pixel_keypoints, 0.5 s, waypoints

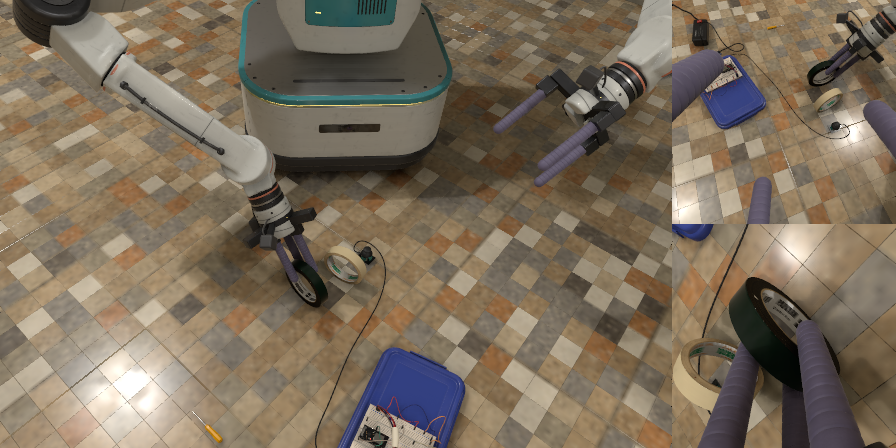R -67 92 1013, 38 84 38, -70 53 -48, 32. L 303 -105 795, -76 63 17, -57 -77 30, 116. Camera 915, 4 -64 -77

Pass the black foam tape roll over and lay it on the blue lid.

R448485482480553481464573480 L746336496656370499709457503
